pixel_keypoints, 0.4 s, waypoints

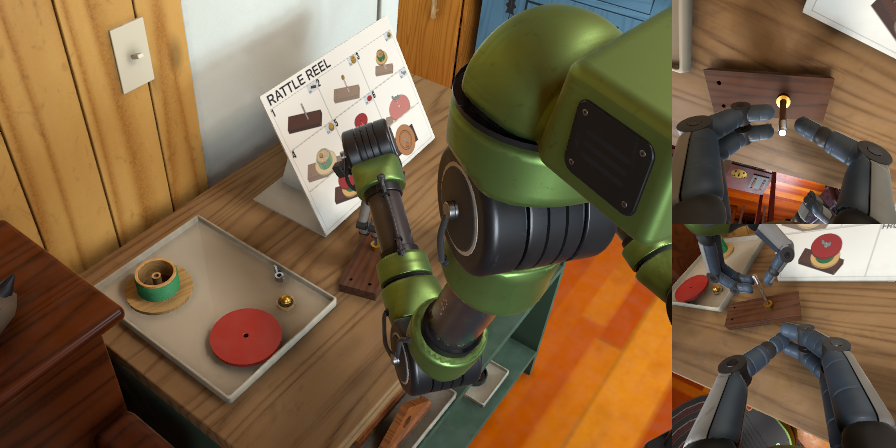R 214 -17 1276, -81 30 51, 31 -53 79, 0, tips 0 -3 145, 12 5 147, -12 5 146. L 76 3 1293, -1 74 67, 36 -62 70, 19, tips 0 19 129, 12 -17 131, -12 -17 131. Base. Camera 941, 0 -75 -67

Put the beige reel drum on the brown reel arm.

R677454500615489500617481500t500501499i500498500m500498500 L500402464509458484489509448t500532516i500468516m500468516 B500500500
